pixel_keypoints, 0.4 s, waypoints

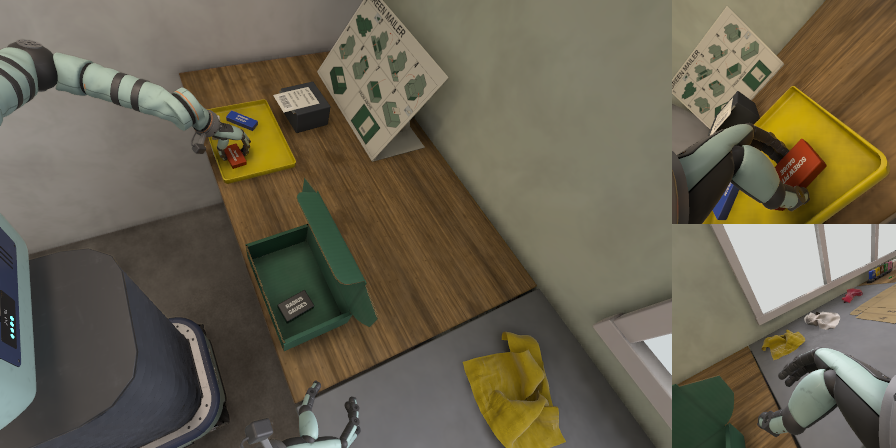R -4 264 532, 20 -47 86, 88 47 5, 47, tips 13 10 104, 18 69 106, 3 69 105. L -278 -193 962, -14 51 85, -86 36 -36, 40, tips 12 -11 105, 18 -63 105, 3 -63 106. Base. Camera 1557, 14 -51 -85

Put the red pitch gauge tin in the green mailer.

R477874500476741500517772500t500499500i500500500m500500500 L393333475390388481405382475t501481497i499512498m500506498 B500500500
